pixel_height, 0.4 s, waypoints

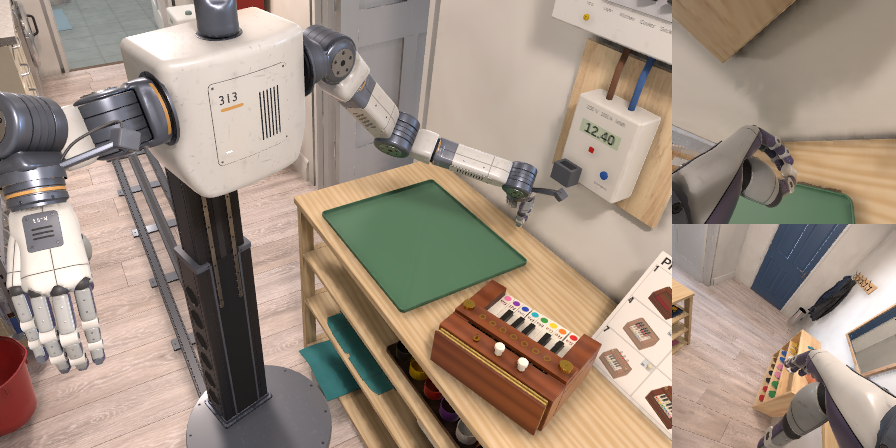R -281 479 439, 0 100 0, 37 0 -93, 96, tips 15 -12 123, 21 106 124, 4 106 125, -13 107 122, -28 104 102. L 519 944 1237, 2 100 3, -47 3 -88, 12, tips 15 -32 124, 24 -60 125, 6 -60 125, -10 -41 58, -22 -41 52. Base. Camera 1056, 0 61 79, 100 0 0

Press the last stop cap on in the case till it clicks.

R088317577t500500500 L500215152498500502488t501484494i499508497m500508496r500500499l500500500 B500500500
